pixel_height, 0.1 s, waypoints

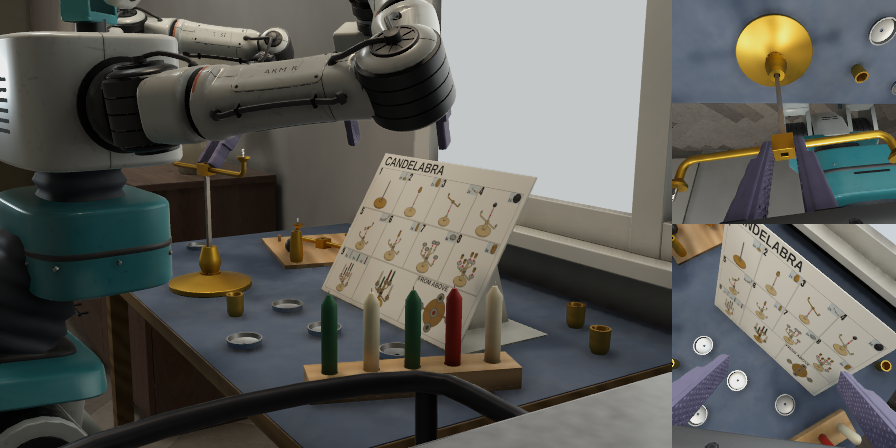R 89 95 1122, 17 92 35, 90 0 -43, 128. L -231 163 1424, -45 80 -40, 66 0 -75, 25. Base. Camera 401, 0 19 98, 100 0 0

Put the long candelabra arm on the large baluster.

R397136306 L210164231499499499475 B500500500
